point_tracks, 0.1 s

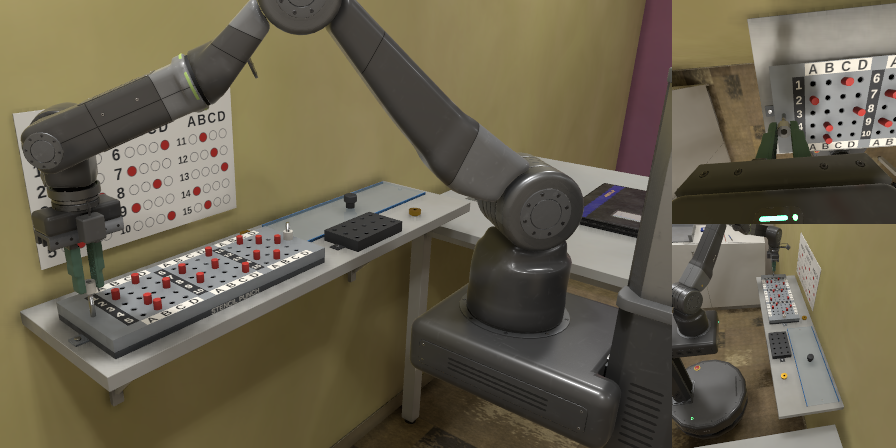R -368 86 902, -1 93 36, 65 -27 71, 17. Base. Camera 498, 1 -93 -36
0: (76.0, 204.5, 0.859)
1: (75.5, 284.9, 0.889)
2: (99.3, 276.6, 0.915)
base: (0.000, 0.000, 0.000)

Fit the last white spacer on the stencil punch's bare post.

0: (76.4, 205.7, 0.861)
1: (78.7, 284.9, 0.894)
2: (96.8, 278.5, 0.914)
